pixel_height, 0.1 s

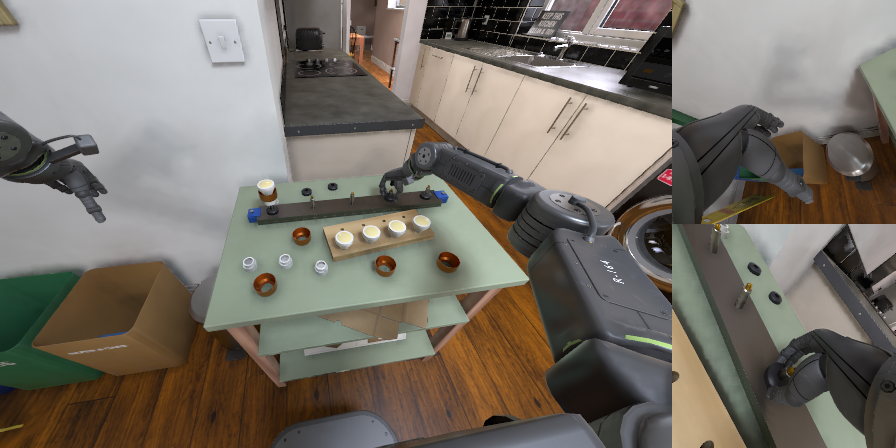R 176 449 588, 0 100 0, -63 0 78, 29, tips 12 17 104, 20 59 105, 6 60 105, -9 36 47, -19 36 43. L -447 269 329, 0 100 0, 61 0 -80, 81, tips 13 10 103, 18 -89 104, 3 -90 105, -11 -90 102, -24 -88 86. Base. Head -9 44. Camera 491, 0 70 71, 100 0 0

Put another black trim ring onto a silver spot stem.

R389196035500500500485t501512498i499494499m500494498r500500500l500500500 L098202222 B500500500 E499500
